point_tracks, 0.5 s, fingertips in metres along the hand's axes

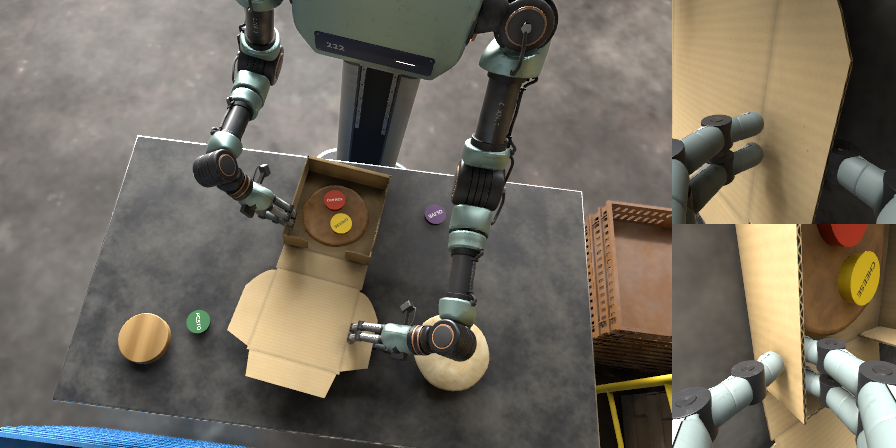R -122 -7 1205, 55 46 70, 79 -1 -62, 4, tips 0 -9 145, 12 12 148, -12 13 147. L 53 257 1112, -72 15 67, 64 50 58, 25, tips 0 21 143, 12 -21 145, -12 -21 145. Base. Camera 1172, 3 -38 -93
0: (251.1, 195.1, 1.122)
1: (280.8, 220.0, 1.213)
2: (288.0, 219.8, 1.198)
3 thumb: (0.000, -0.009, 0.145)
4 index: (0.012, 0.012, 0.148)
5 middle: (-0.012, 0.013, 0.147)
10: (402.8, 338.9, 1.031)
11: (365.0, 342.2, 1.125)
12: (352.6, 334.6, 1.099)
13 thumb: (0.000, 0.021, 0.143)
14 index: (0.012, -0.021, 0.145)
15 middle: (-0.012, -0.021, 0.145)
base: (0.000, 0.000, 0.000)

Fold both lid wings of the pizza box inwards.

0: (251.1, 195.0, 1.122)
1: (278.1, 220.0, 1.219)
2: (290.8, 219.7, 1.192)
3 thumb: (0.000, -0.021, 0.146)
4 index: (0.012, 0.020, 0.147)
5 middle: (-0.012, 0.019, 0.147)
10: (402.7, 338.8, 1.031)
11: (361.5, 340.0, 1.117)
12: (356.0, 336.6, 1.106)
13 thumb: (0.000, 0.007, 0.140)
14 index: (0.012, -0.008, 0.143)
15 middle: (-0.012, -0.007, 0.142)
